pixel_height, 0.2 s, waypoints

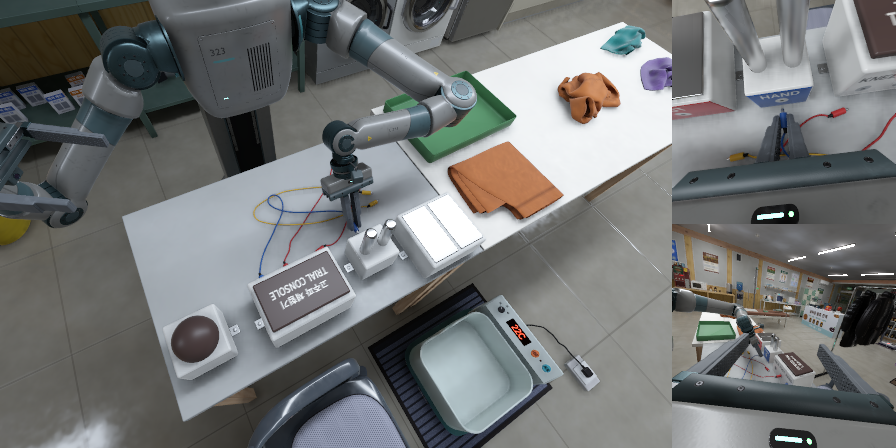R -389 464 333, 100 7 -2, -2 -3 -100, 128. L 116 798 433, 23 88 -40, -87 0 -49, 12. Camera 849, 7 88 47, 100 -8 0

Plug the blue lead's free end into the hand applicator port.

R081170385500500500500 L354226050498500499488
